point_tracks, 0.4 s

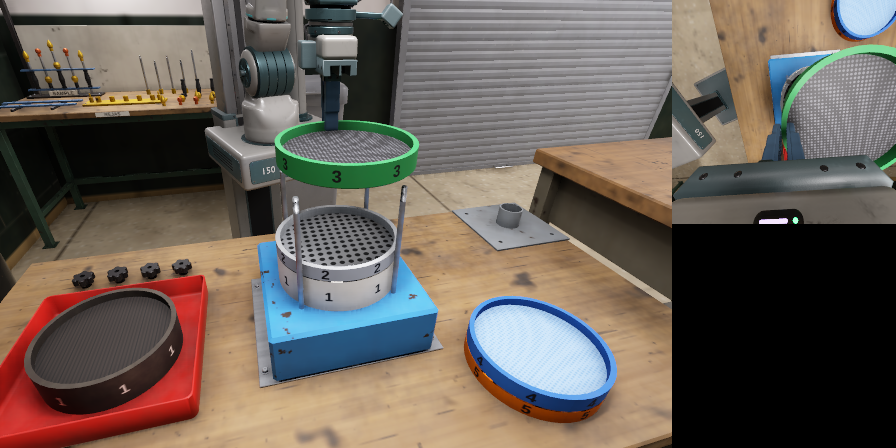R -9 -161 565, -1 87 50, 25 49 -84, 7. Base. Camera 461, 1 -87 -50
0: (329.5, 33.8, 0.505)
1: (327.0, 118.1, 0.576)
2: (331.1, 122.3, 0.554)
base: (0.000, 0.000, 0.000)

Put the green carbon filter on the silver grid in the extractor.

0: (321.9, 37.2, 0.513)
1: (320.9, 120.7, 0.580)
2: (323.6, 123.8, 0.563)
